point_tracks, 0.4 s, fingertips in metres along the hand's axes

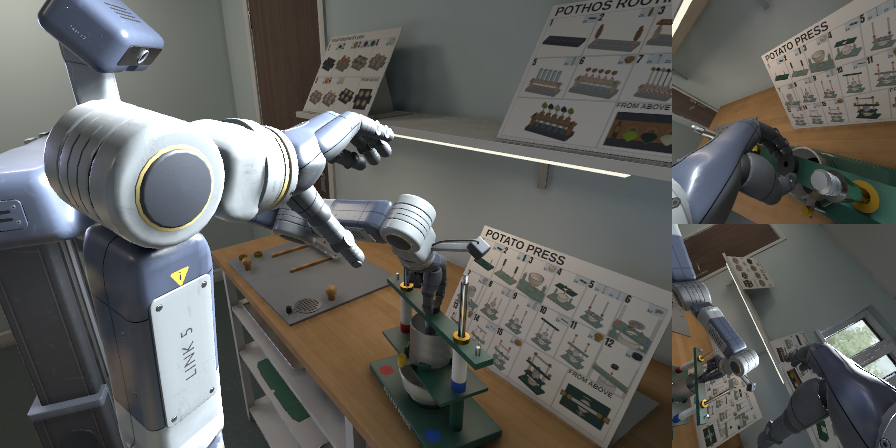R 22 -21 421, 61 48 63, 10 -84 53, 96, tips 15 -12 123, 21 106 124, 4 106 125, -13 107 122, -28 104 102. L 180 152 792, 5 93 37, -42 36 -83, 22, tips 16 -29 123, 24 -67 125, 6 -67 124, -10 -40 61, -21 -40 55. Base. Camera 675, -6 -93 -37
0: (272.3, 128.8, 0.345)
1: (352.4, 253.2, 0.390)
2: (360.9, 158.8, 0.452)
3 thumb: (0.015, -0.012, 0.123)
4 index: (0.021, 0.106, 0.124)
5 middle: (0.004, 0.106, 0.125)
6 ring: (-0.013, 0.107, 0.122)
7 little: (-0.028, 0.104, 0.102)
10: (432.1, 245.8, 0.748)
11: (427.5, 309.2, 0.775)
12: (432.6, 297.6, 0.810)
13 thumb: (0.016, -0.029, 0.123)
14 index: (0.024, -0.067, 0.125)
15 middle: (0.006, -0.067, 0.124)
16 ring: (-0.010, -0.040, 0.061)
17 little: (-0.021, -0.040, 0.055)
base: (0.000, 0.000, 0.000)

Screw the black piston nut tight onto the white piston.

0: (273.4, 128.5, 0.346)
1: (353.1, 252.7, 0.391)
2: (361.5, 158.6, 0.453)
10: (432.4, 246.6, 0.751)
11: (423.7, 305.6, 0.791)
12: (436.4, 302.3, 0.800)
13 thumb: (0.017, -0.048, 0.117)
14 index: (0.022, -0.057, 0.122)
15 middle: (0.006, -0.057, 0.121)
16 ring: (-0.009, -0.041, 0.057)
17 little: (-0.021, -0.040, 0.052)
